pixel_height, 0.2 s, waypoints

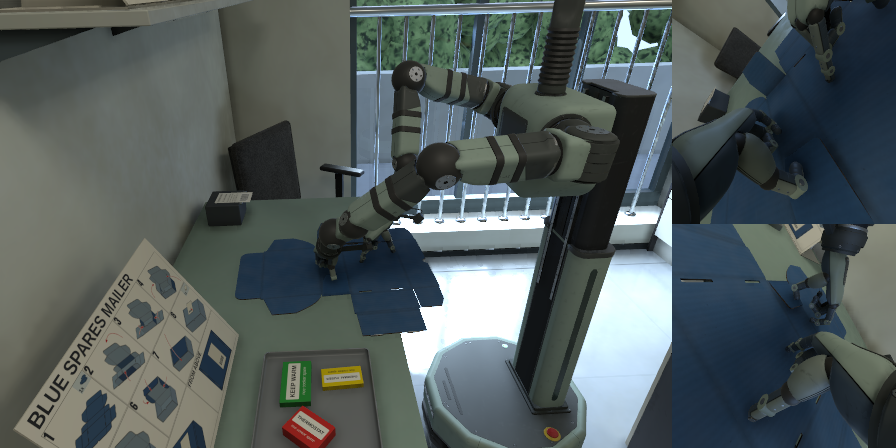R 102 678 1048, 8 100 0, -93 8 -37, 61, tips 13 -10 103, 13 89 104, 5 37 62, -9 34 55. L -32 681 969, 0 100 0, 29 0 -96, 31, tips 13 -9 91, 13 -69 92, 5 -37 63, -8 -34 56. Base. Camera 693, -1 48 88, 100 2 0

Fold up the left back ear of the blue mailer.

R378256008502500496485t500500500i501485504m500500500r500500501 L328266037503500501501t500500500i500500500m501500500r500500500 B500500500
